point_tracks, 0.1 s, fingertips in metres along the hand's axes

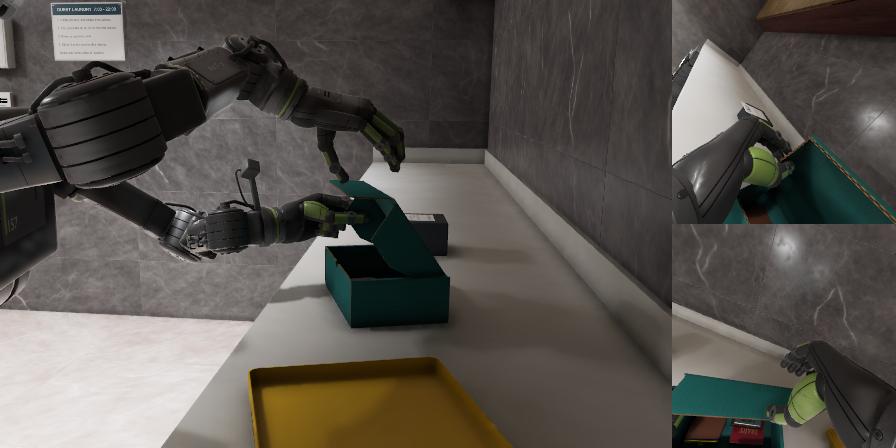R 44 -82 937, 36 81 47, 93 -30 -20, 60, tips 15 10 124, 21 84 125, 4 84 125, -12 85 122, -27 86 109. L 42 -13 1111, 98 15 -14, -19 37 -91, 0, tips 15 -39 124, 23 -55 125, 6 -52 125, -10 -43 56, -22 -42 50. Base. Camera 319, 1 -98 -19
0: (335.4, 87.7, 0.881)
1: (339.9, 173.9, 0.945)
2: (393.2, 155.6, 0.930)
3 thumb: (0.015, 0.010, 0.124)
4 index: (0.021, 0.084, 0.125)
5 middle: (0.004, 0.084, 0.125)
6 ring: (-0.012, 0.085, 0.122)
7 little: (-0.027, 0.086, 0.109)
10: (290.3, 204.9, 1.128)
11: (359.3, 217.5, 1.102)
12: (361.2, 213.2, 1.120)
13 thumb: (0.015, -0.039, 0.124)
14 index: (0.023, -0.055, 0.125)
15 middle: (0.006, -0.052, 0.125)
16 ring: (-0.010, -0.043, 0.056)
17 little: (-0.022, -0.042, 0.050)
base: (0.000, 0.000, 0.000)

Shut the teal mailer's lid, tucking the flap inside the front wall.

0: (343.1, 83.8, 0.941)
1: (340.2, 169.0, 0.992)
2: (392.0, 153.1, 0.987)
7 little: (-0.027, 0.086, 0.110)
10: (291.5, 206.6, 1.129)
11: (360.3, 220.3, 1.103)
12: (362.2, 215.9, 1.121)
13 thumb: (0.011, -0.051, 0.120)
14 index: (0.022, -0.047, 0.122)
15 middle: (0.006, -0.048, 0.124)
